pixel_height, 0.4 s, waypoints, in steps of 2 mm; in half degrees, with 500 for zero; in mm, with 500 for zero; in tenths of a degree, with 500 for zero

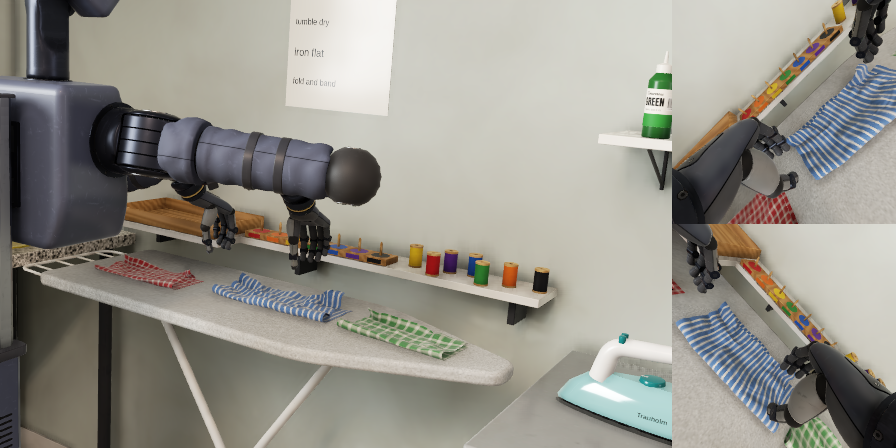R -49 401 1648, 1 100 2, 30 -2 95, 53, tips 15 13 124, 21 81 125, 4 81 125, -13 82 122, -27 84 109. L -240 411 1769, 4 100 4, -68 6 -73, 33, tips 15 -23 125, 21 -70 126, 4 -71 126, -13 -72 122, -27 -74 110. Base. Camera 1403, 1 19 98, 100 -7 0

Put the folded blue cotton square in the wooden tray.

R299258501500500500499t500500500i500500500m500500500r500500500 L228247496499500501499t500500500i500500500m500501500r500500500l500500500 B500500500
